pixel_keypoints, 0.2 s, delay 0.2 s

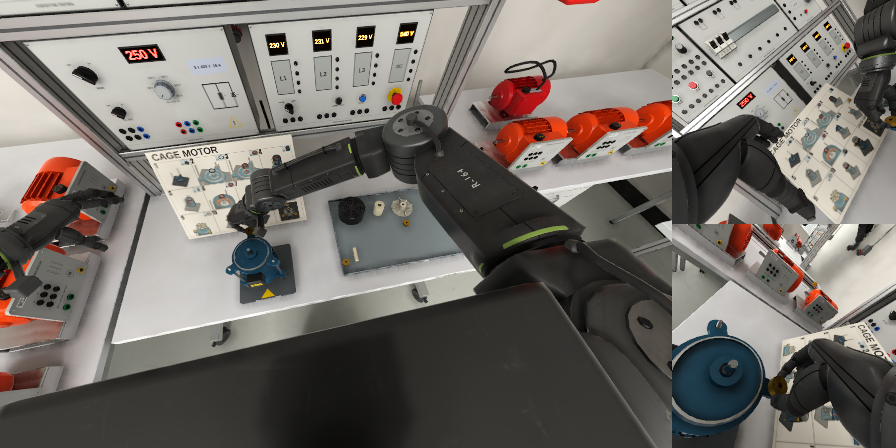R -238 17 615, 0 50 87, -99 -12 7, 10, tips 9 24 104, 15 55 105, 5 38 58, -8 35 52, -18 34 47. L -449 -2 443, 9 10 99, -21 98 -8, 81, tips 13 10 103, 18 -89 104, 3 -90 105, -11 -90 102, -24 -88 86. Base. Camera 720, 0 -50 -87

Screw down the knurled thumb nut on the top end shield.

R396470499419508499407506500t504495500i496505500m500500500r500500500l500500500 L183484499t500500500 B500500500
